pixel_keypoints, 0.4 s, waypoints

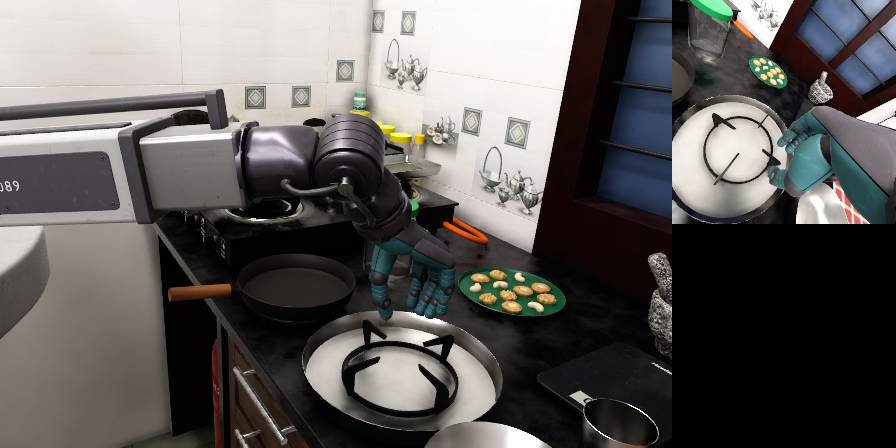R 83 102 674, -8 93 36, 84 -12 52, 30, tips 15 25 122, 21 70 123, 4 70 123, -13 70 119, -28 73 108. Base. Camera 1319, 5 -93 -35

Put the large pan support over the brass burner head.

R585502467555646467590631470t500501500m500501500r500501500l500500500 B500500499
